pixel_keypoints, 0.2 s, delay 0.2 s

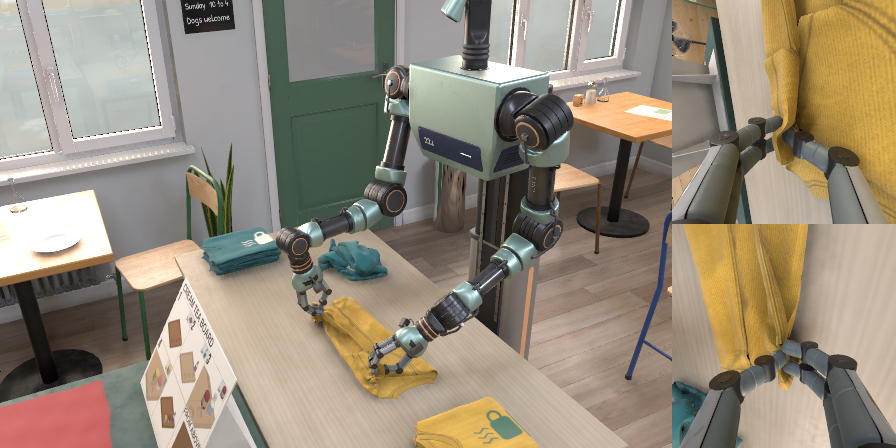R -48 238 1760, 28 81 51, -83 48 -30, 0, tips 0 -5 143, 12 7 145, -12 5 145. L 102 361 1553, -75 64 18, 65 63 42, 0, tips 0 6 143, 12 -9 145, -12 -8 145. Base. Camera 1035, -4 -90 -43

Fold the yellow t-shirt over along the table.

R475565503484616500478620499t500517490i500486493m500486493 L576671500t500483490i500515493m500515493 B500500500
